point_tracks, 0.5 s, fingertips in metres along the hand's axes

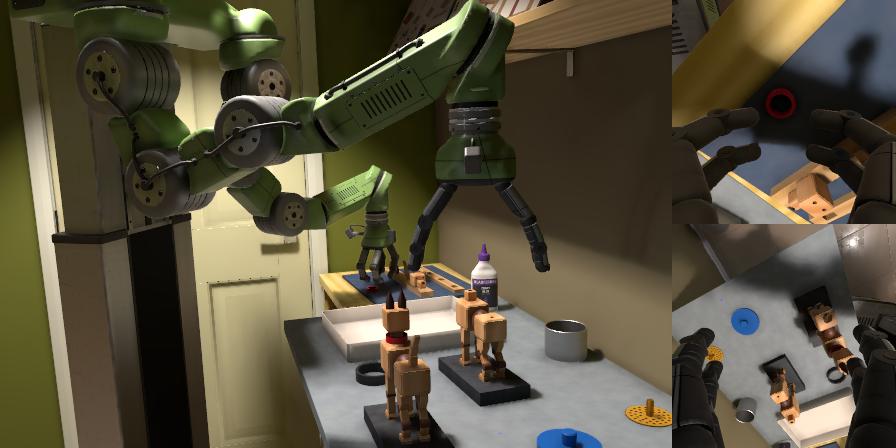R 170 40 747, 5 99 15, -97 1 23, 126, tips 18 -74 147, 18 74 147, -18 74 147, -18 -74 147. L 112 147 1599, 5 99 16, 50 -16 85, 42, tips 18 29 131, 18 -29 131, -18 -29 131, -18 29 131. Base. Camera 436, -5 -99 -16
0: (474.3, 156.9, 0.728)
1: (539.0, 256.5, 0.730)
2: (415.1, 256.4, 0.764)
3 thumb: (0.018, -0.074, 0.147)
4 index: (0.018, 0.074, 0.147)
5 middle: (-0.018, 0.074, 0.147)
6 ring: (-0.018, -0.074, 0.147)
10: (376.5, 234.1, 1.580)
11: (383.4, 277.0, 1.625)
12: (372.8, 282.6, 1.573)
13 thumb: (0.018, 0.029, 0.131)
14 index: (0.018, -0.029, 0.131)
15 middle: (-0.018, -0.029, 0.131)
16 ring: (-0.018, 0.029, 0.131)
base: (0.000, 0.000, 0.000)

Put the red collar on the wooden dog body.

0: (474.3, 156.9, 0.728)
1: (539.0, 256.5, 0.730)
2: (415.0, 256.4, 0.763)
10: (376.1, 244.1, 1.581)
11: (382.1, 287.2, 1.620)
12: (373.6, 292.0, 1.578)
13 thumb: (0.018, 0.024, 0.129)
14 index: (0.018, -0.023, 0.129)
15 middle: (-0.018, -0.023, 0.129)
16 ring: (-0.018, 0.023, 0.129)
